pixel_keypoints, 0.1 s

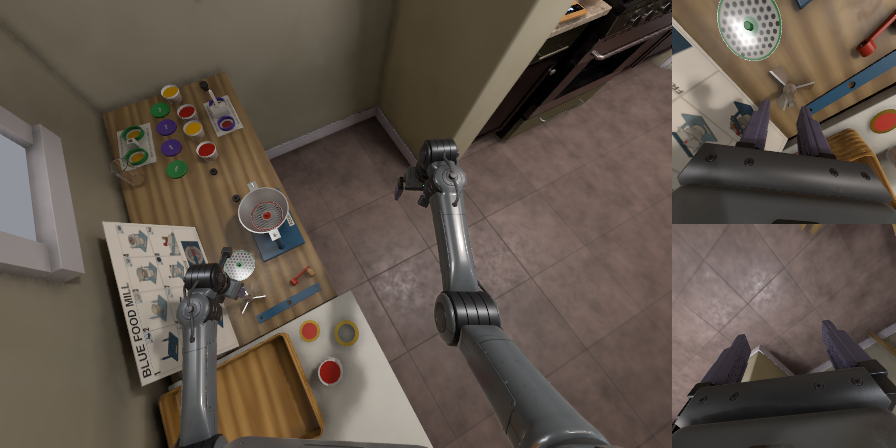R 239 -87 831, 0 36 93, -100 -4 2, 94. L -316 206 846, 0 36 93, 95 30 -11, 37. Base. Camera 1013, 0 -36 -93

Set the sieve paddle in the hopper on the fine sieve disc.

R589425500595457500558455500 L387595501410606501393598500
